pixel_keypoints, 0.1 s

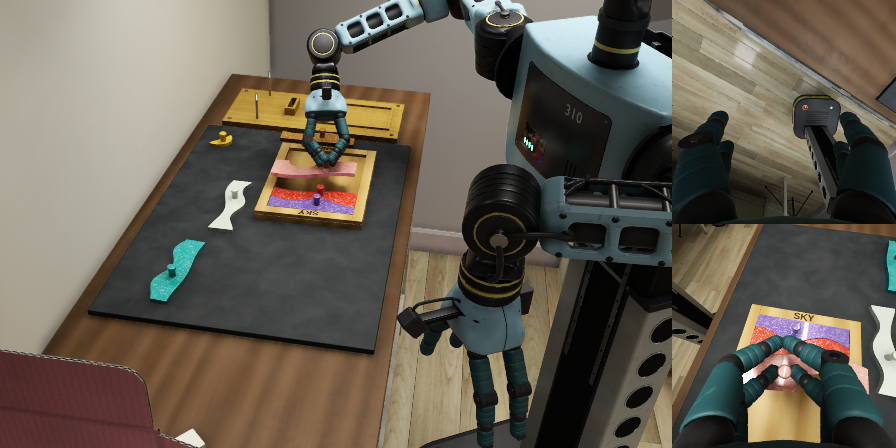R -19 -130 1471, 2 100 -9, -100 2 -6, 0, tips 19 -8 131, 19 5 131, -19 13 131, -19 -12 131. L 142 169 788, -2 81 58, -34 -56 76, 112, tips 19 66 131, 19 -66 131, -19 -66 131, -19 66 131. Base. Camera 858, 2 -81 -58

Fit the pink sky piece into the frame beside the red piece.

R490324506500412507490413506t500502499i500496498m500494498r500505498 L648609500 B500500500
